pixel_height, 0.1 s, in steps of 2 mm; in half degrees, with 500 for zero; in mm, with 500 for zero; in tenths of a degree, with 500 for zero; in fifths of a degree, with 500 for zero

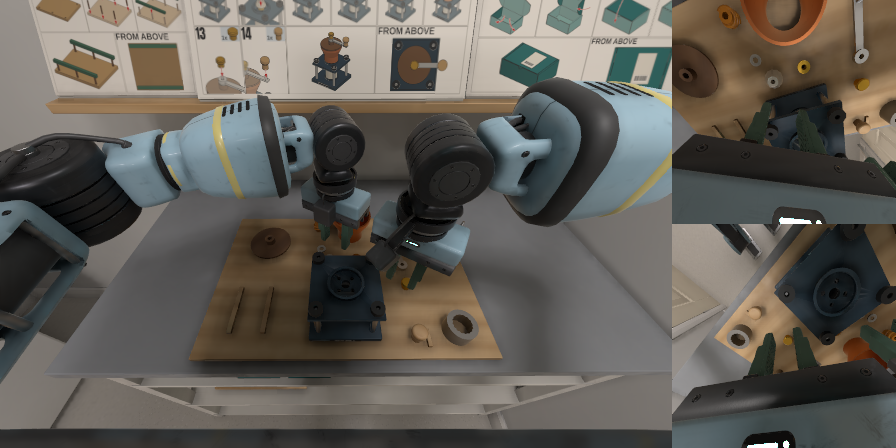R 107 334 210, 0 100 0, -86 0 52, 26. L -1 364 316, 0 100 -1, 86 -1 -51, 36. Base. Head 0 46. Camera 1350, 0 72 70, 100 0 0

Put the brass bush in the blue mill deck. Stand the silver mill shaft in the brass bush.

R418258512500467500500 L346239477501481500500 B500500500 E500499
